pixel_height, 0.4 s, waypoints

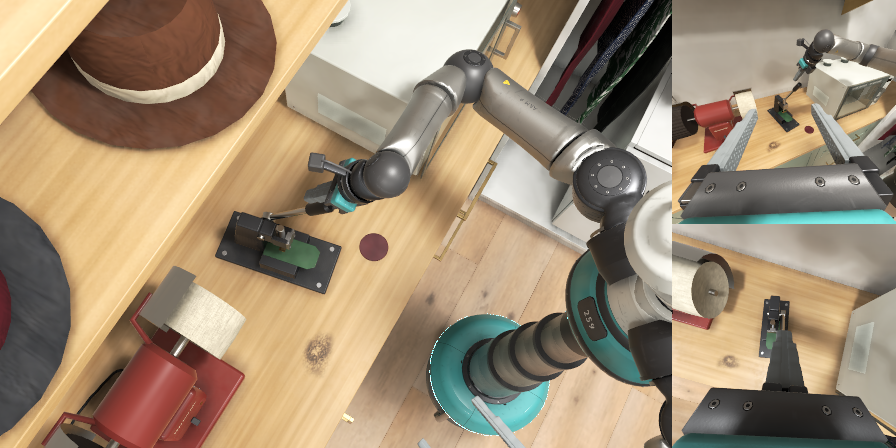R -35 1043 418, -51 84 19, 33 -1 94, 0. L 163 874 20, -54 31 78, 80 -10 59, 80. Camera 1397, 1 94 33, 100 -1 0

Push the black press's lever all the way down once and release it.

R333209325501500502500 L453426523
